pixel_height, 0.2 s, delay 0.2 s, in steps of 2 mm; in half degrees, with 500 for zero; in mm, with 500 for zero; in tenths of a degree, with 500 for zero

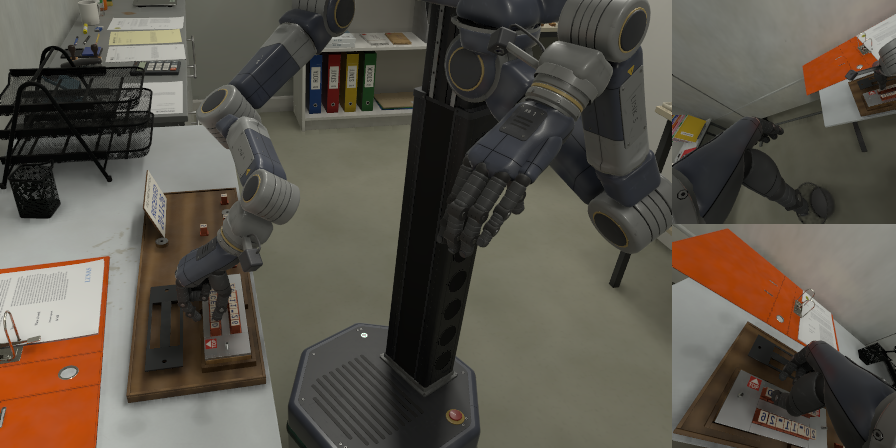R -188 644 731, 2 100 2, -100 2 -9, 7, tips 15 31 125, 16 62 125, 7 42 71, -10 41 63, -22 39 58. L 181 350 569, 0 100 0, 80 0 61, 96, tips 15 12 123, 21 -106 124, 4 -106 125, -13 -107 122, -28 -104 102. Base. Camera 1461, 2 54 84, 100 -4 0

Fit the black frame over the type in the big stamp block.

R164300410498487502504t500498499i499503500m500501502r500500502l500500501 L483218556 B500500500
